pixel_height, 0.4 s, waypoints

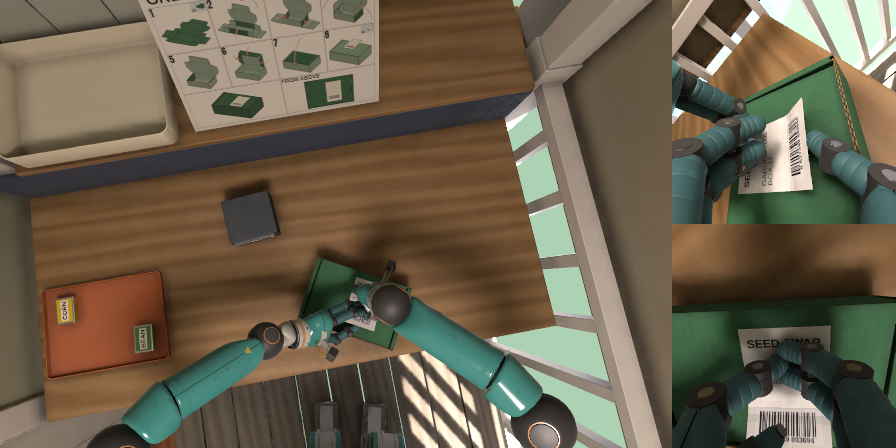R 89 1001 -20, -8 99 7, 94 10 -32, 0, tips 0 -5 144, 12 3 146, -12 3 145. L 62 978 -81, 82 56 12, -31 61 -73, 32, tips 0 26 145, 12 -23 146, -12 -23 147. Base. Camera 1089, 1 99 14, 100 -1 0

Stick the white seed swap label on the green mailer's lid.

R367293075500500500500t500501500i500500500m500501501 L357320110500500500501t500500501i500500500m500500500 B500500500
